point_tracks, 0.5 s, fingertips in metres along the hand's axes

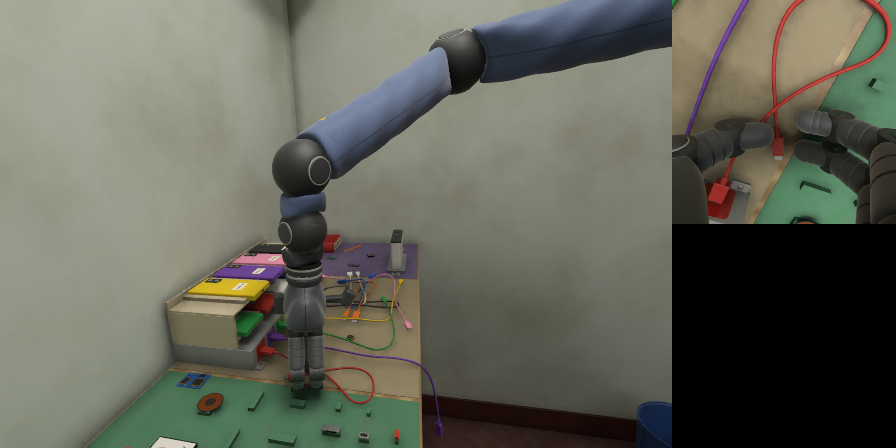R -52 265 584, 0 97 23, 12 23 -97, 18, tips 0 -21 158, 15 20 160, -15 20 160. Base. Camera 1200, -5 -97 -23
0: (303.9, 310.9, 0.556)
1: (305.1, 365.8, 0.602)
2: (305.7, 380.2, 0.565)
3 thumb: (0.000, -0.021, 0.158)
4 index: (0.015, 0.020, 0.160)
5 middle: (-0.015, 0.020, 0.160)
base: (0.000, 0.000, 0.000)

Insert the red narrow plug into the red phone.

0: (293.1, 283.6, 0.549)
1: (290.2, 341.7, 0.594)
2: (290.5, 354.6, 0.557)
4 index: (0.015, 0.019, 0.160)
5 middle: (-0.015, 0.020, 0.161)
